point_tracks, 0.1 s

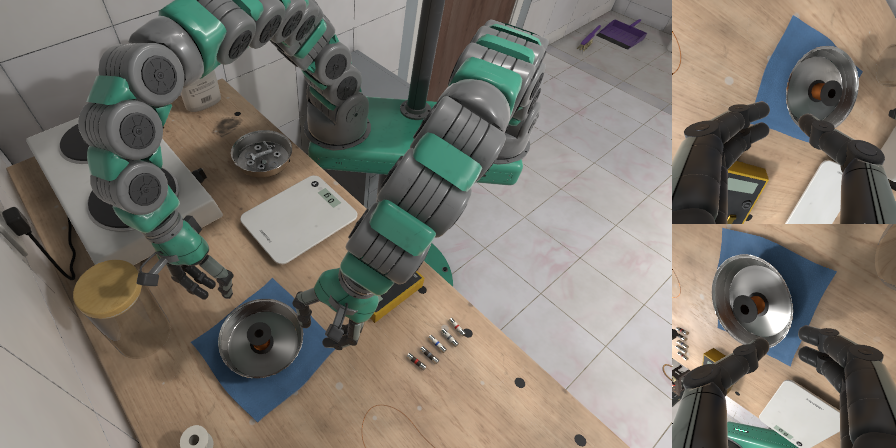R -207 111 771, 31 69 65, -87 -7 50, 28, tips 0 -23 146, 12 22 147, -12 22 147. L -27 168 726, -38 60 70, -87 -50 -4, 28, tips 0 23 146, 12 -22 147, -12 -22 146. Camera 796, 0 -62 -78
0: (175.6, 241.0, 0.693)
1: (224.3, 289.8, 0.759)
2: (203.6, 285.8, 0.783)
3: (0.000, -0.023, 0.146)
4: (0.012, 0.022, 0.147)
5: (-0.012, 0.022, 0.147)
10: (348.3, 290.0, 0.642)
11: (305.4, 319.8, 0.725)
12: (331.4, 334.3, 0.727)
13: (0.000, 0.023, 0.146)
14: (0.012, -0.022, 0.147)
15: (-0.012, -0.022, 0.146)

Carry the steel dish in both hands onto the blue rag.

0: (174.8, 221.3, 0.676)
1: (224.9, 272.5, 0.743)
2: (203.8, 268.9, 0.767)
10: (361.4, 278.4, 0.617)
11: (315.7, 310.3, 0.701)
12: (342.5, 325.3, 0.703)
14: (0.012, -0.021, 0.147)
